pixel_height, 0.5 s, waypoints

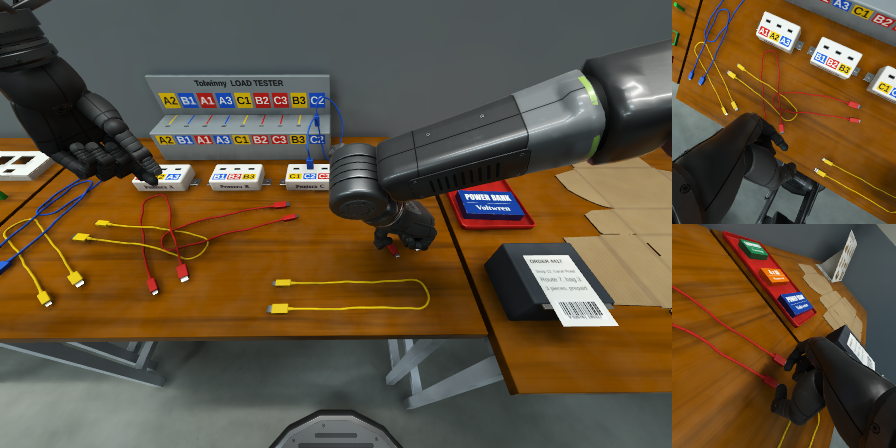R 118 389 283, 0 100 0, 93 -1 37, 11, tips 17 28 106, 18 66 108, 6 43 74, -10 40 66, -21 39 60. L -251 211 270, 64 71 -29, 64 -71 -30, 11, tips 15 -29 124, 15 -65 125, 6 -44 74, -10 -40 66, -21 -39 60. Base. Head 0 36. Camera 424, 0 76 65, 100 0 0

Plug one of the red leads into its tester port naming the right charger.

R392253000500499501500t500500500i500500500m500500500r500500500l500500500 L149171213500500500501t500500500i500499500m500500500r500500500l500500500 B500500500 E499500
